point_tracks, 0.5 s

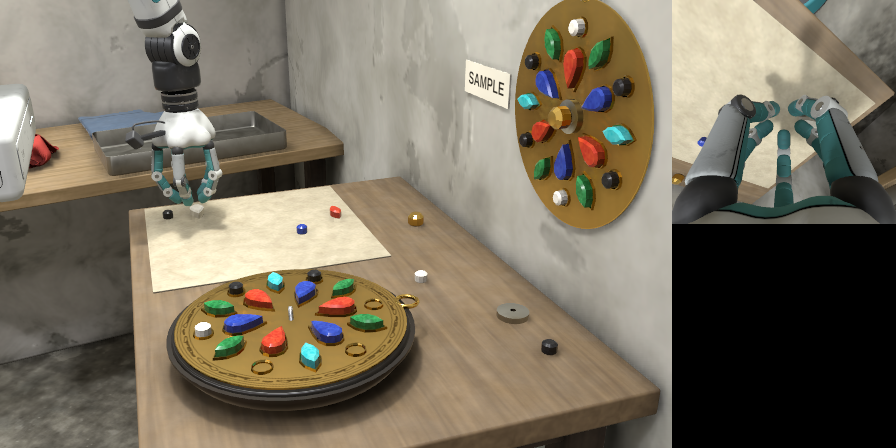R -252 -53 1218, 4 93 37, 7 -37 93, 28, tips 0 -22 147, 21 -7 147, 13 18 147, -13 18 147, -21 -7 147. Base. Camera 470, -3 -92 -38
0: (182.0, 124.8, 1.174)
1: (186.5, 197.0, 1.195)
2: (193.7, 187.8, 1.240)
3: (0.000, -0.022, 0.147)
4: (0.021, -0.007, 0.147)
5: (0.013, 0.018, 0.147)
6: (-0.013, 0.018, 0.147)
7: (-0.021, -0.007, 0.147)
base: (0.000, 0.000, 0.000)

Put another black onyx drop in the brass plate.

0: (156.4, 133.1, 1.231)
1: (160.7, 201.7, 1.254)
2: (169.1, 192.5, 1.299)
3: (0.000, -0.021, 0.147)
5: (0.013, 0.019, 0.147)
